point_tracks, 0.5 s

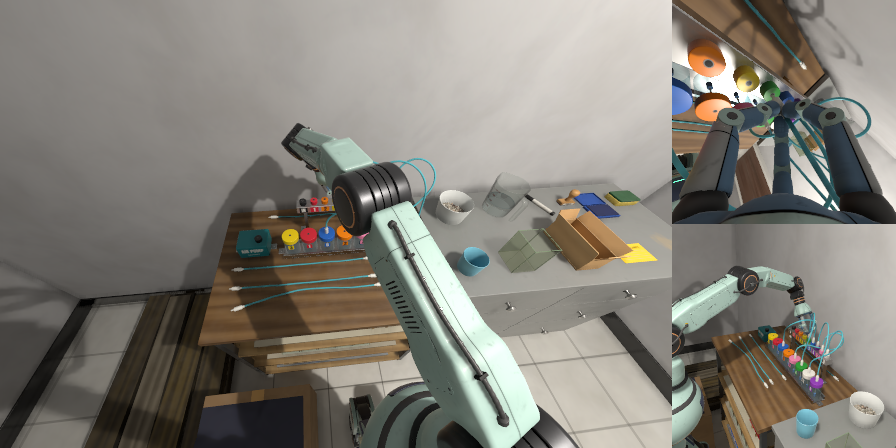R 32 -123 821, 52 39 76, 78 -58 -24, 6, tips 0 -14 147, 9 1 143, -10 2 143. Base. Head -6 50. Camera 1552, 0 -64 -77
0: (325.2, 168.9, 0.731)
1: (341.2, 190.4, 0.824)
2: (347.0, 185.9, 0.818)
3: (0.000, -0.014, 0.147)
4: (0.009, 0.001, 0.143)
5: (-0.010, 0.002, 0.143)
base: (0.000, 0.000, 0.000)
head: (-0.105, 0.872)

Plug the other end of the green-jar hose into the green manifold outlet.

0: (325.5, 170.4, 0.735)
1: (342.0, 191.2, 0.828)
2: (346.4, 187.7, 0.823)
3: (0.000, -0.012, 0.146)
4: (-0.007, -0.001, 0.134)
5: (0.007, -0.002, 0.133)
